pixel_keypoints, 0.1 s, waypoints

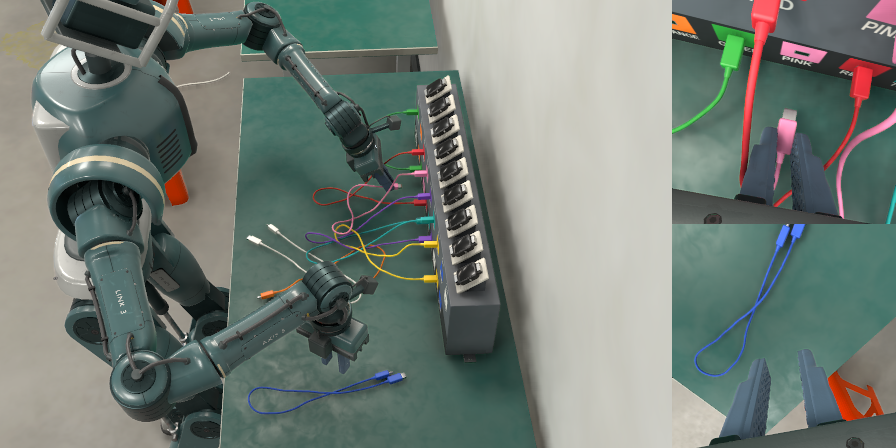R -1 229 1515, 6 65 76, 84 37 -39, 24. L 115 -91 1998, 48 60 64, 3 72 -70, 13. Base. Camera 1427, -2 -69 -72

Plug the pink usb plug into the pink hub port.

R493643500488695500510711500 L542384499566442502565433497 B500500500
